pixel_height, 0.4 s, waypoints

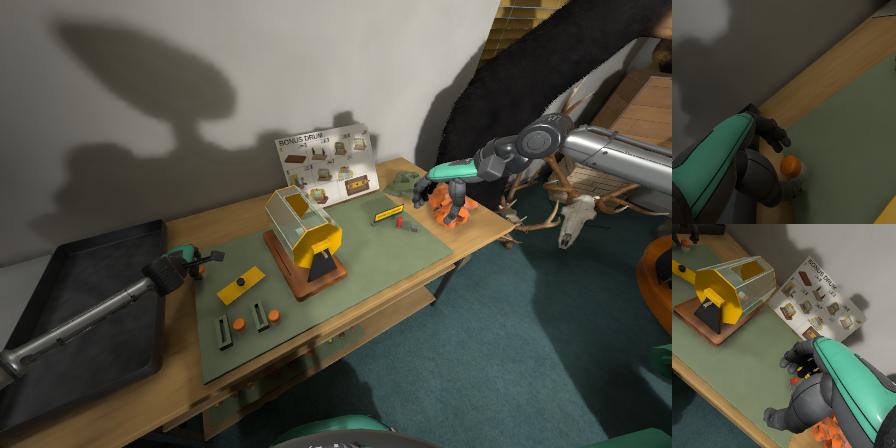R 220 317 392, 0 100 -1, -64 0 77, 57, tips 15 10 125, 21 83 125, 4 83 125, -13 83 121, -27 86 109. L -409 551 403, -12 97 22, 47 25 -85, 43, tips 15 -18 124, 24 -76 125, 7 -76 125, -10 -40 66, -22 -39 59. Base. Head -9 40. Camera 605, 0 68 74, 100 -1 0

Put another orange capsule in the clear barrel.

R432209287500500500499t500501500m500499500r500500500l500500500 L197268046500500500501t500500500i500500500m500500500r500500500l500500499 B500500500 E501500
